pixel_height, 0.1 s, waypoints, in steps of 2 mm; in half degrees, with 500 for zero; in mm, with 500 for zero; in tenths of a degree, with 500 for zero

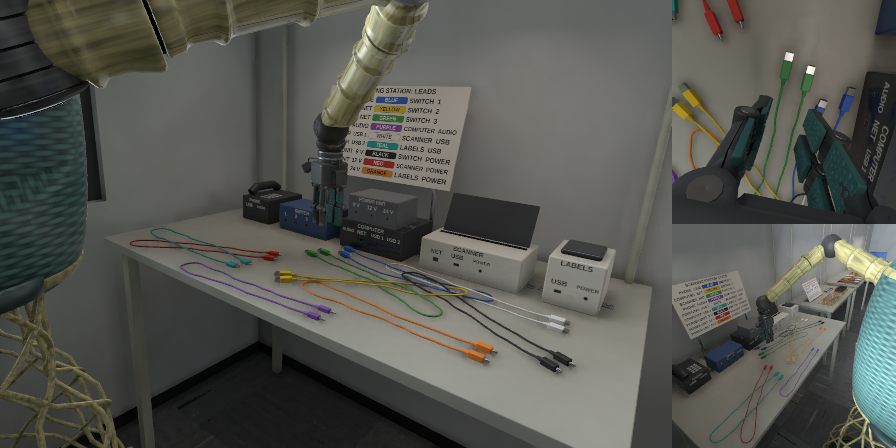R -11 290 1081, -1 100 -1, 80 1 60, 36. Base. Camera 1188, 1 27 96, 100 -4 0

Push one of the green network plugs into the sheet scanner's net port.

R325218444501489499499 B500500499
